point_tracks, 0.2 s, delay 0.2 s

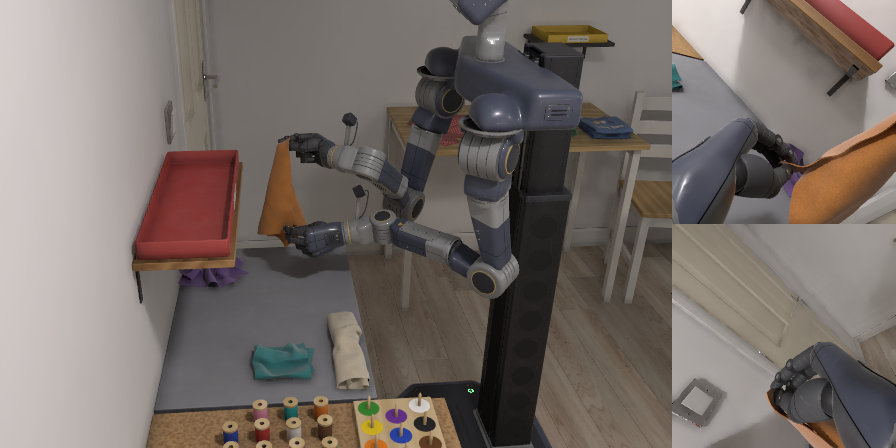R -129 -192 1735, -100 6 5, 2 -44 90, 0, tips 17 47 122, 25 54 125, 5 48 123, -10 43 56, -22 42 51. L -115 18 1775, -80 -7 60, 58 -35 73, 0, tips 17 -49 121, 26 -55 126, 6 -48 122, -10 -42 56, -22 -41 51. Base. Camera 942, 0 -90 -44
0: (331.2, 142.3, 1.729)
1: (282.4, 146.7, 1.726)
2: (283.1, 143.9, 1.744)
3: (0.017, 0.047, 0.122)
4: (0.025, 0.054, 0.125)
5: (0.005, 0.048, 0.123)
6: (-0.010, 0.043, 0.056)
7: (-0.022, 0.042, 0.051)
10: (327.2, 234.1, 1.703)
11: (292.1, 228.8, 1.782)
12: (287.1, 231.6, 1.768)
13: (0.017, -0.049, 0.121)
14: (0.026, -0.055, 0.126)
15: (0.006, -0.048, 0.122)
16: (-0.010, -0.042, 0.056)
17: (-0.022, -0.041, 0.051)
base: (0.000, 0.000, 0.000)

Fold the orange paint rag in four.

0: (330.4, 139.4, 1.757)
1: (283.8, 148.8, 1.730)
2: (282.6, 146.0, 1.748)
3: (0.019, 0.067, 0.112)
4: (0.021, 0.040, 0.119)
5: (0.005, 0.040, 0.119)
7: (-0.021, 0.041, 0.052)
10: (324.2, 231.2, 1.672)
11: (292.4, 230.0, 1.761)
12: (286.8, 232.6, 1.747)
13: (0.018, -0.066, 0.112)
14: (0.020, -0.041, 0.120)
15: (0.005, -0.043, 0.119)
16: (-0.011, -0.043, 0.056)
17: (-0.021, -0.041, 0.051)
